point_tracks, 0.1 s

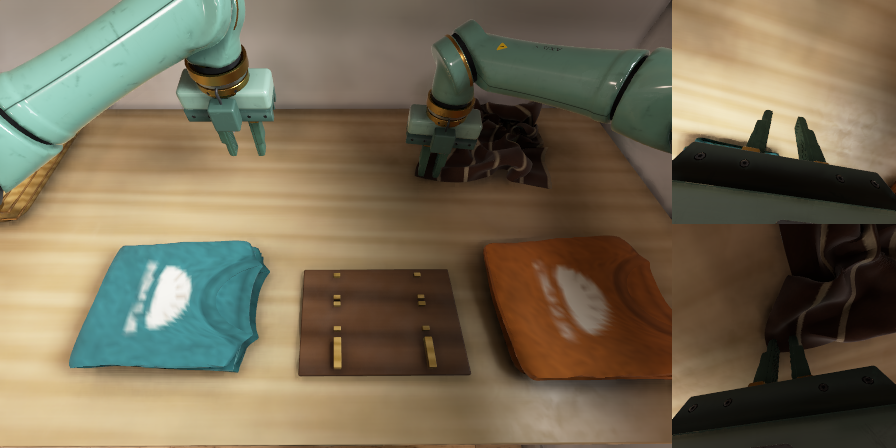R 176 -104 619, 1 59 81, 99 12 -10, 15. L -138 -120 507, -1 47 88, 100 -1 1, 33. Base. Head 0 54. Camera 1237, 0 -58 -81
0: (445.0, 113.4, 0.521)
1: (418.9, 166.9, 0.620)
2: (438.0, 168.9, 0.617)
10: (222.6, 78.6, 0.401)
11: (262.9, 145.1, 0.507)
12: (228.6, 145.2, 0.507)
base: (0.000, 0.000, 0.000)
head: (0.000, 0.949)

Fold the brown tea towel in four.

0: (425.9, 115.6, 0.521)
1: (402.8, 169.1, 0.620)
2: (421.9, 170.8, 0.616)
10: (222.8, 78.6, 0.401)
11: (263.0, 145.1, 0.507)
12: (228.8, 145.2, 0.507)
